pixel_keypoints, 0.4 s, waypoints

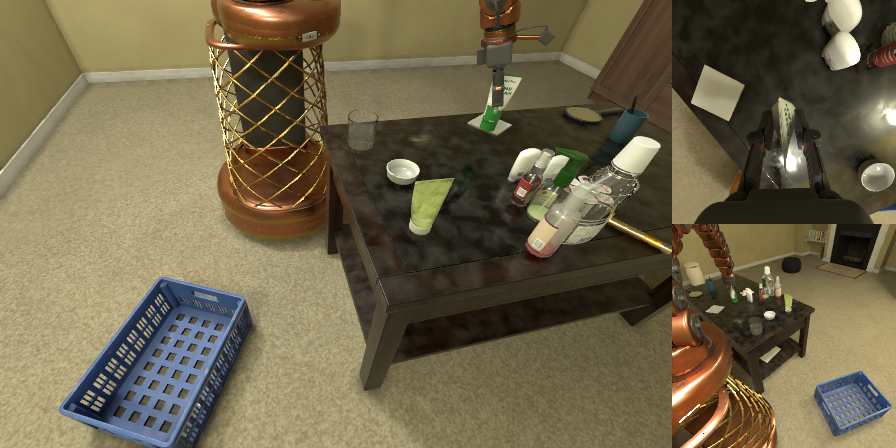R 408 -320 797, 28 74 61, -32 67 -67, 26. Camera 1034, 4 -70 -72

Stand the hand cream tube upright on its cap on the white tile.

R668223618666290599666294622
